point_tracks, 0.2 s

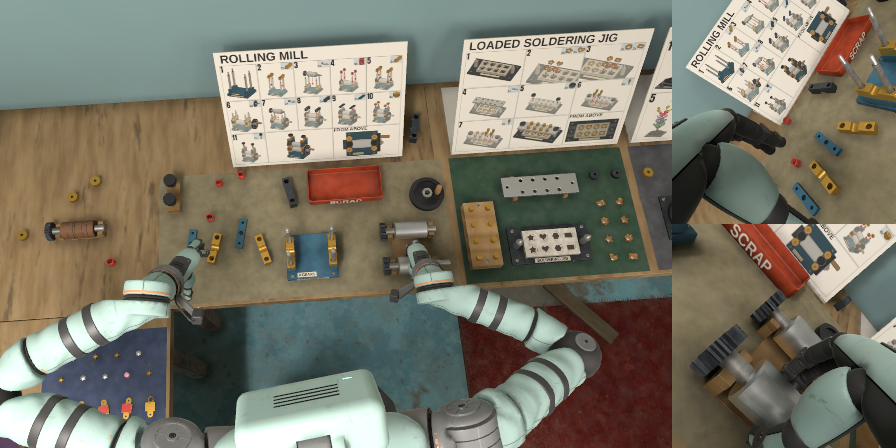R 175 93 1382, 0 32 95, -8 -94 32, 37, tips 13 13 105, 18 63 105, 4 63 106. L -274 97 1181, 0 33 94, -26 91 -32, 81, tips 13 10 103, 17 -86 105, 3 -89 105. Base. Camera 1364, 1 -32 -95
0: (417.8, 248.5, 1.268)
1: (412.5, 275.3, 1.372)
2: (409.5, 251.4, 1.391)
3: (0.013, 0.013, 0.105)
4: (0.018, 0.063, 0.105)
5: (0.004, 0.063, 0.106)
10: (181.5, 255.1, 1.068)
11: (187.4, 296.3, 1.165)
12: (204.3, 248.4, 1.197)
13: (0.013, 0.010, 0.103)
14: (0.017, -0.086, 0.105)
15: (0.003, -0.089, 0.105)
base: (0.000, 0.000, 0.000)

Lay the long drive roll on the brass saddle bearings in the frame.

0: (417.7, 249.1, 1.268)
1: (412.3, 274.8, 1.373)
2: (409.6, 253.1, 1.390)
3: (0.013, 0.020, 0.104)
4: (0.017, 0.058, 0.104)
5: (0.004, 0.060, 0.105)
10: (181.5, 255.4, 1.068)
11: (187.3, 296.5, 1.165)
12: (204.3, 248.6, 1.197)
13: (0.013, 0.010, 0.104)
14: (0.018, -0.090, 0.104)
